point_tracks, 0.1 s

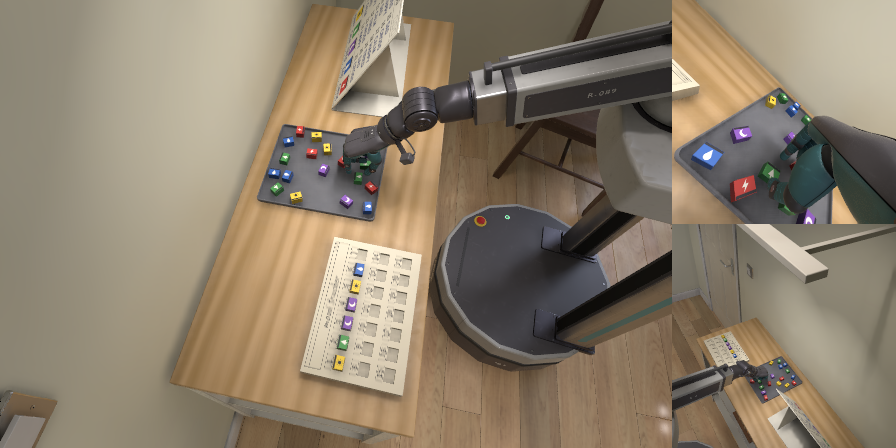R 54 -130 1004, -1 49 87, -100 -9 4, 13, tips 15 26 122, 15 70 123, 6 36 87, -9 31 78, -19 33 70. Base. Camera 855, 1 -49 -87
0: (360.6, 136.5, 0.899)
1: (363.9, 170.1, 1.004)
2: (350.6, 168.9, 1.005)
3: (0.015, 0.026, 0.122)
4: (0.015, 0.070, 0.123)
5: (0.006, 0.036, 0.087)
6: (-0.009, 0.031, 0.078)
7: (-0.019, 0.033, 0.070)
base: (0.000, 0.000, 0.000)

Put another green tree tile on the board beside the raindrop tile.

0: (360.7, 137.3, 0.901)
1: (364.0, 170.7, 1.005)
2: (350.7, 169.6, 1.006)
3: (0.015, 0.026, 0.121)
7: (-0.018, 0.033, 0.071)
